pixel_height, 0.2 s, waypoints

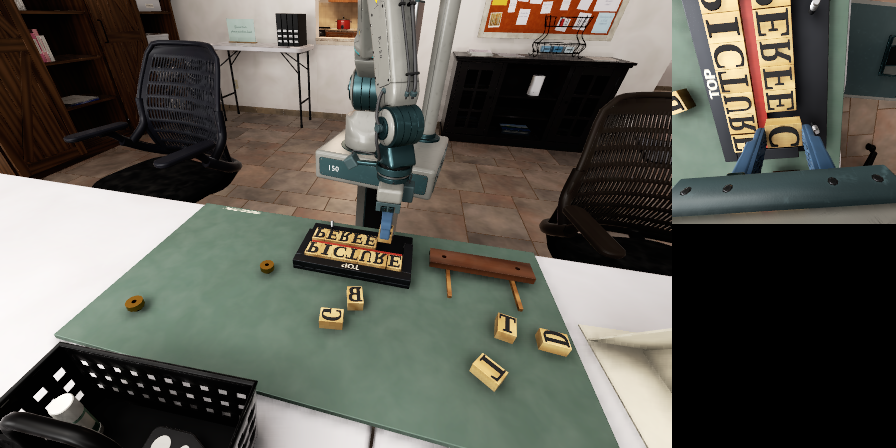R 116 389 546, 0 100 0, 24 0 97, 41. Base. Camera 476, 1 57 82, 100 -1 0

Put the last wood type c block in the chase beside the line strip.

R385228082500500500461 B500500500
